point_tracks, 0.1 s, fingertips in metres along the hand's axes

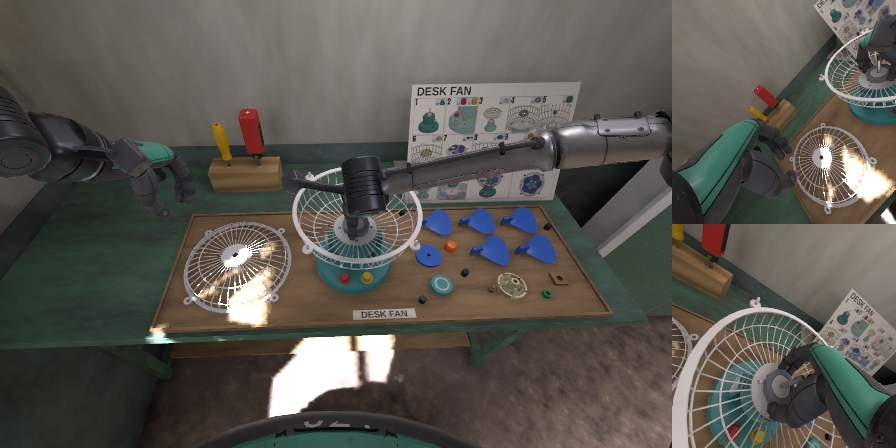R 39 -3 588, -1 64 77, 20 -75 63, 48, tips 16 16 124, 24 79 125, 6 80 125, -10 42 56, -22 41 51. L -253 -31 464, 0 64 77, -22 75 -63, 23, tips 15 -28 124, 24 -66 125, 7 -65 126, -10 -40 66, -21 -39 60. Base. Head 0 49. Camera 1425, 0 -64 -77
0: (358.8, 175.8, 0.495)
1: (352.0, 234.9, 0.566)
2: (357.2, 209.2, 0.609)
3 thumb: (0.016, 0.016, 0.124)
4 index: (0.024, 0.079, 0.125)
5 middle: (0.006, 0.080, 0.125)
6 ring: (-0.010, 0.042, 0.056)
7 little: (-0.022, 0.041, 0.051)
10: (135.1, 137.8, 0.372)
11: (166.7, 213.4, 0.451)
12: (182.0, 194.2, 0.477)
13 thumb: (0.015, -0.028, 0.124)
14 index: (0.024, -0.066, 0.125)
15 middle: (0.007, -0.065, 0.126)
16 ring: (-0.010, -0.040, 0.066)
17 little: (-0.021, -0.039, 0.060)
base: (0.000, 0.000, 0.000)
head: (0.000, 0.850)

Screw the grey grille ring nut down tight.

0: (359.1, 174.7, 0.495)
1: (346.6, 228.5, 0.574)
2: (363.4, 213.0, 0.600)
3 thumb: (0.016, 0.024, 0.123)
4 index: (0.024, 0.076, 0.125)
5 middle: (0.006, 0.075, 0.124)
6 ring: (-0.011, 0.043, 0.056)
7 little: (-0.021, 0.040, 0.051)
10: (135.0, 137.1, 0.372)
11: (166.7, 212.7, 0.450)
12: (181.8, 193.7, 0.477)
15 middle: (0.007, -0.065, 0.125)
16 ring: (-0.010, -0.041, 0.066)
17 little: (-0.021, -0.039, 0.059)
